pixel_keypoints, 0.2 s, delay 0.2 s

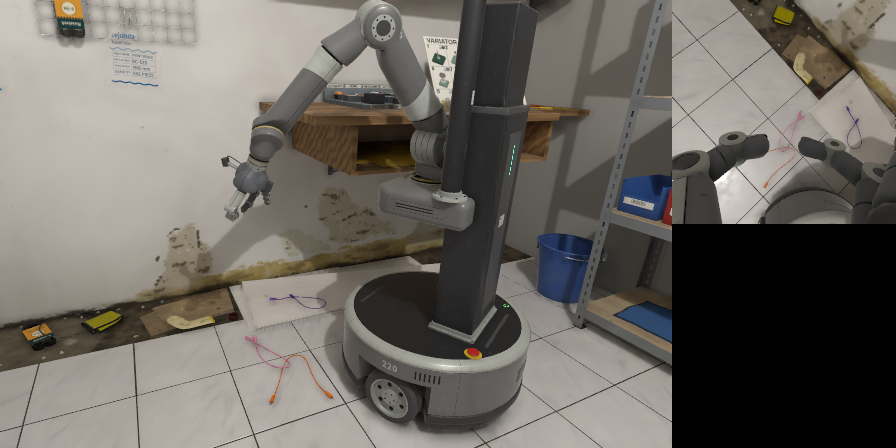R -296 -32 1284, -40 77 50, 33 -39 86, 31, tips 0 -28 158, 30 124 157, 0 26 160, -30 124 157. Base. Camera 985, 3 -94 -34

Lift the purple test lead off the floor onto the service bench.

R414441504397494501408483507t500500500i500500500m500500500r500500500 B500500500
